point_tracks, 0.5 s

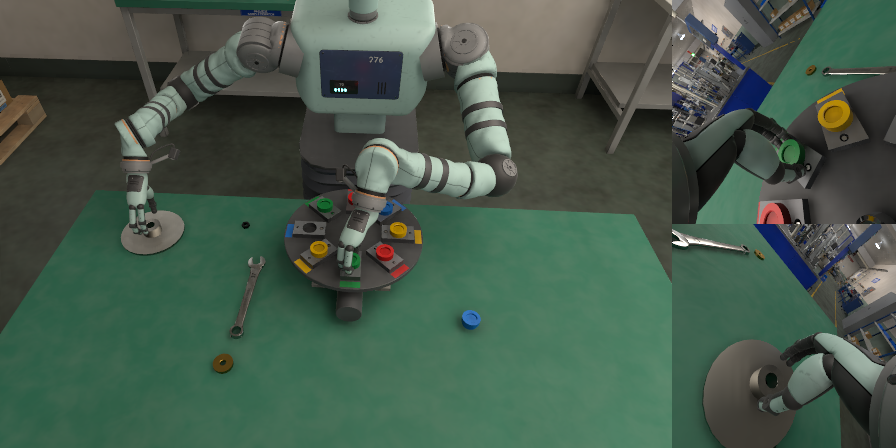R -442 -10 1118, 1 71 70, -7 70 -71, 58, tips 12 4 105, 17 75 106, 3 75 105. L 29 71 942, 1 71 70, 40 -64 65, 32, tips 12 -15 105, 18 -60 105, 3 -60 105. Base. Camera 822, -1 -71 -70
0: (131.8, 179.4, 1.033)
1: (153.3, 207.5, 1.145)
2: (141.8, 230.7, 1.090)
3: (0.012, 0.004, 0.105)
4: (0.017, 0.075, 0.106)
5: (0.003, 0.075, 0.105)
10: (350.7, 214.9, 0.858)
11: (354.6, 249.7, 0.959)
12: (344.6, 267.8, 0.925)
13: (0.012, -0.015, 0.105)
14: (0.018, -0.060, 0.105)
15: (0.003, -0.060, 0.105)
base: (0.000, 0.000, 0.000)

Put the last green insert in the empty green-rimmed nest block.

0: (131.9, 179.4, 1.033)
1: (153.3, 207.5, 1.145)
2: (141.8, 230.6, 1.090)
10: (351.8, 211.4, 0.852)
11: (358.0, 242.4, 0.962)
12: (342.7, 269.8, 0.911)
13: (0.012, -0.002, 0.105)
14: (0.018, -0.076, 0.105)
15: (0.004, -0.074, 0.105)
